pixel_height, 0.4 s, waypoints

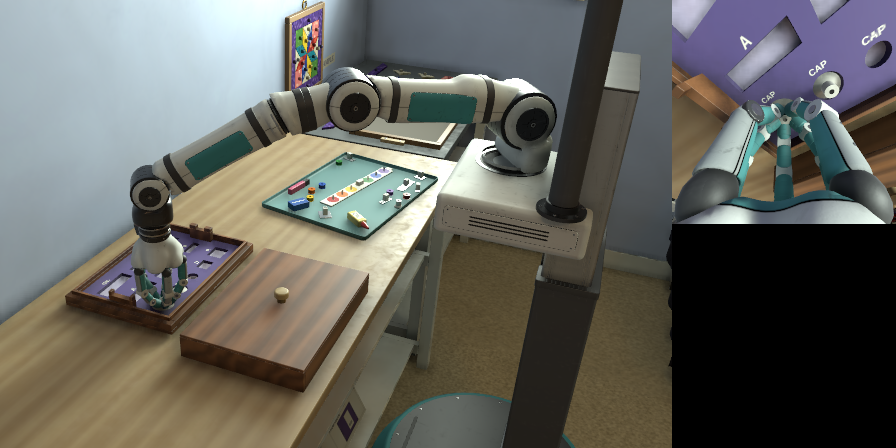R -321 833 1195, 1 100 2, 93 0 -37, 9, tips 0 -12 147, 14 -5 147, 8 11 147, -7 9 147, -11 -3 146. Base. Camera 866, 2 48 88, 100 -4 0

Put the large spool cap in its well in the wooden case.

R161298033500500500501t500499500i501500500m500501500r500501500l499500500 B500500500
